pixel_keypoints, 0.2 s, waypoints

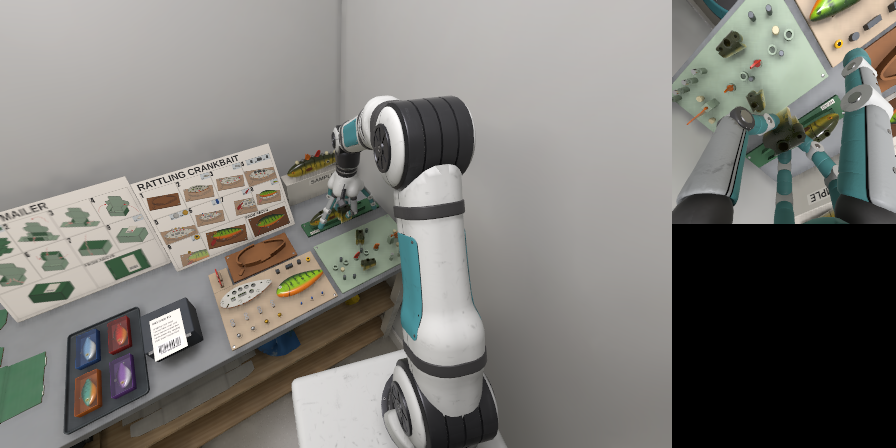R 27 -45 920, -1 68 73, -46 -66 60, 27, tips 0 -23 146, 97 -32 141, 12 17 147, -12 17 146, -90 -29 144. Base. Camera 814, 0 -65 -76

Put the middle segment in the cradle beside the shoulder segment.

R509404504510457504505448495t500514493i497501502m496488495r504492496l501500501 B501500500
